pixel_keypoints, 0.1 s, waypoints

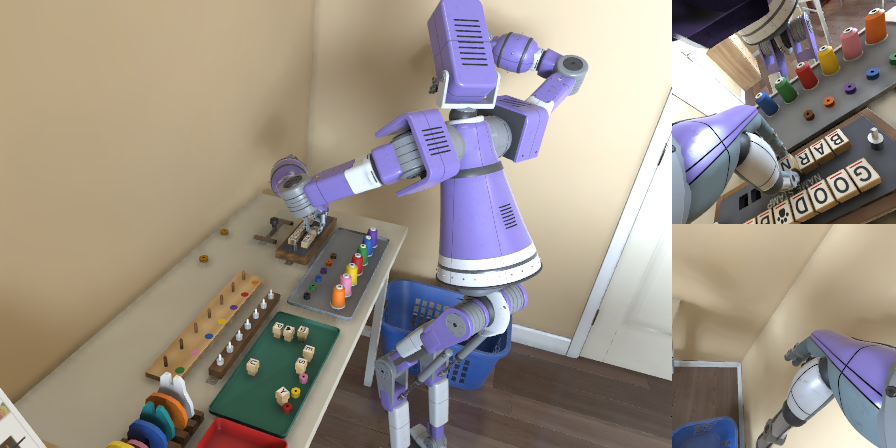R 385 -461 1822, -8 87 49, -59 -43 68, 96, tips 15 -12 123, 21 106 124, 4 106 125, -13 107 122. L -71 18 1690, -8 87 48, -95 -21 22, 9, tips 17 -29 125, 17 -60 126, 7 -45 63, -10 -43 56. Base. Camera 893, 8 -87 -48

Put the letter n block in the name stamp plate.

R613254501618312500595300500 L480460501475507500480509502t503482495i502517494m500500501r500500500 B500500500
